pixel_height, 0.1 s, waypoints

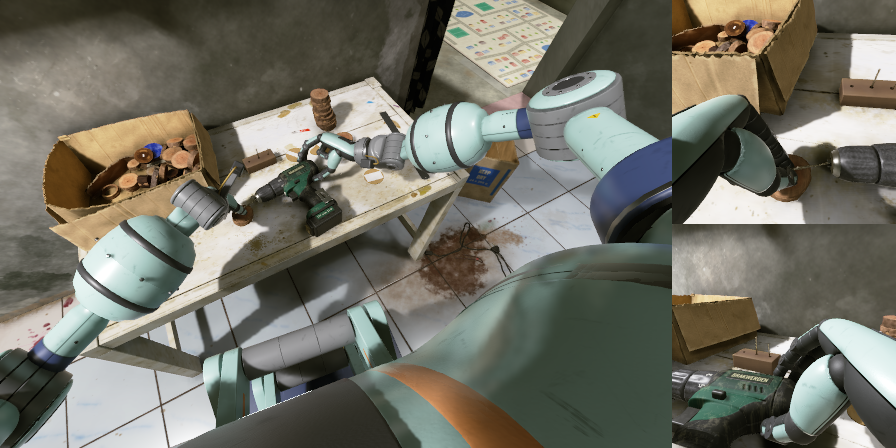R -65 560 516, -68 72 -14, -55 -37 75, 42, tips 15 14 124, 24 72 126, 6 71 126, -10 43 55. L -220 566 386, 36 89 26, 83 -18 -53, 0, tips 15 -40 124, 16 -52 126, 6 -45 65, -10 -42 58. Camera 598, 0 85 52, 100 0 0

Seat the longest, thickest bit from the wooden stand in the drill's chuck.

R309165037501500499485t501527494i498487497m500485494r500499501 L239208031t501494498i501506498m500500500r500500500
